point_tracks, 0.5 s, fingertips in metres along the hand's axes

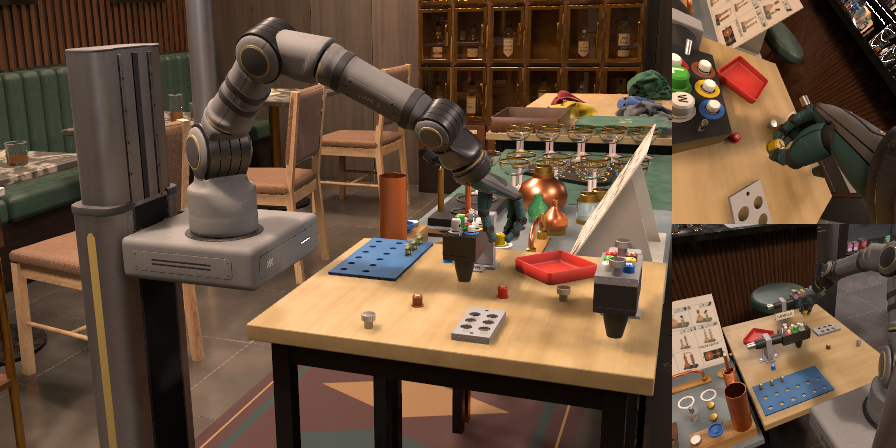R 267 18 1363, 3 97 25, 98 -7 19, 11, tips 12 29 105, 20 52 105, 6 52 105. Base. Camera 488, -3 -97 -25
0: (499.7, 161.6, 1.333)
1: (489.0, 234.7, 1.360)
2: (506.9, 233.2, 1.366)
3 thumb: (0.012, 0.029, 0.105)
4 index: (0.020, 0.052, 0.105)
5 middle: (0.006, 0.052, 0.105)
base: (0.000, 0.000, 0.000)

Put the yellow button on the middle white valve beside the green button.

0: (489.9, 148.4, 1.374)
1: (485.0, 220.1, 1.397)
2: (491.5, 217.8, 1.411)
3 thumb: (0.014, 0.034, 0.104)
4 index: (0.020, 0.051, 0.105)
5 middle: (0.005, 0.050, 0.104)
